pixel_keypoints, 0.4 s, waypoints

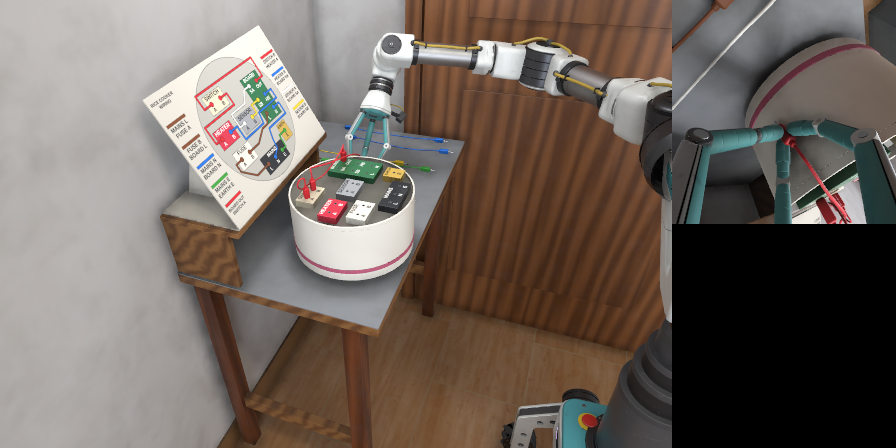R 60 -128 1314, -24 97 -6, 2 -6 -100, 6, tips 0 -7 197, 10 4 198, -9 4 199. Base. Camera 1553, -7 -79 -61

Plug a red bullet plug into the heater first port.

R535329483523400480524398485t500510496i480492491m519491491
